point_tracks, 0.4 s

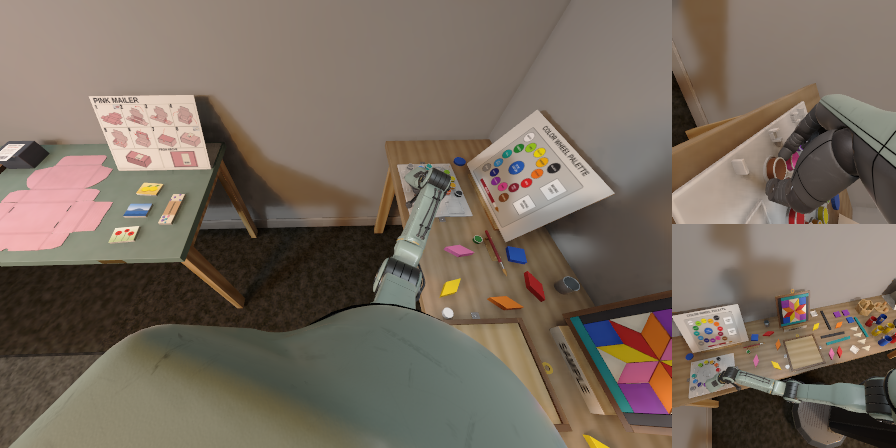R 341 -129 984, 44 36 83, -37 -76 53, 16, tips 20 31 148, 20 80 150, 9 54 75, -13 52 67. Base. Camera 765, 0 -57 -82
0: (412.8, 176.6, 0.885)
1: (420.1, 194.8, 0.975)
2: (415.3, 188.6, 0.994)
3: (0.020, 0.031, 0.148)
4: (0.020, 0.080, 0.150)
5: (0.009, 0.054, 0.075)
6: (-0.013, 0.052, 0.067)
base: (0.000, 0.000, 0.000)

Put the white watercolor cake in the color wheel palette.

0: (415.9, 172.8, 0.853)
1: (423.6, 193.8, 0.938)
2: (417.5, 185.4, 0.963)
3: (0.020, 0.025, 0.148)
4: (0.019, 0.087, 0.150)
5: (0.008, 0.054, 0.085)
6: (-0.013, 0.049, 0.077)
